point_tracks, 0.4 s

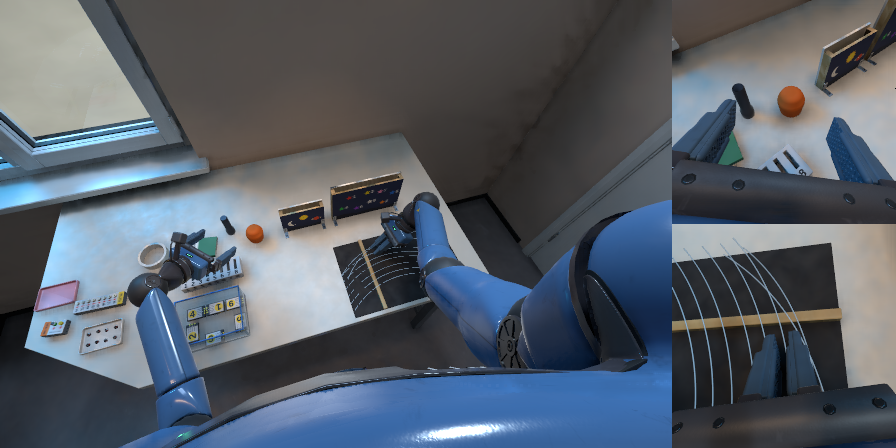R 136 83 976, -58 63 52, -38 -77 51, 12. L -338 55 828, 30 -39 87, 88 46 -10, 94. Base. Head -16 57. Camera 893, 0 -54 -84
0: (400.8, 225.6, 0.913)
1: (378.0, 252.0, 0.968)
2: (373.7, 244.2, 0.984)
10: (183.3, 264.6, 0.724)
11: (232.4, 252.1, 0.823)
12: (198.4, 233.1, 0.834)
base: (0.000, 0.000, 0.000)
head: (-0.280, 0.995)

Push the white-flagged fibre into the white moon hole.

0: (392.4, 222.6, 0.886)
1: (371.5, 252.2, 0.936)
2: (366.3, 245.3, 0.949)
10: (183.3, 264.6, 0.724)
11: (232.4, 252.2, 0.822)
12: (198.4, 233.2, 0.833)
head: (-0.278, 0.995)
